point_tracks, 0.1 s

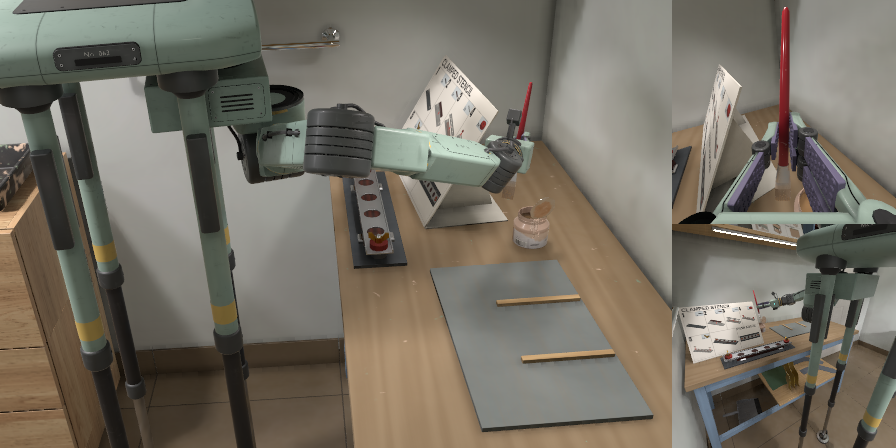R 368 -164 1467, 38 -27 88, 92 22 -33, 12. Base. Camera 809, -4 -87 -49
0: (506.8, 153.0, 1.361)
1: (509.1, 140.7, 1.473)
2: (524.8, 143.6, 1.462)
base: (0.000, 0.000, 0.000)

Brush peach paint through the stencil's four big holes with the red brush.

0: (489.4, 158.3, 1.362)
1: (485.7, 144.4, 1.475)
2: (495.7, 146.4, 1.472)
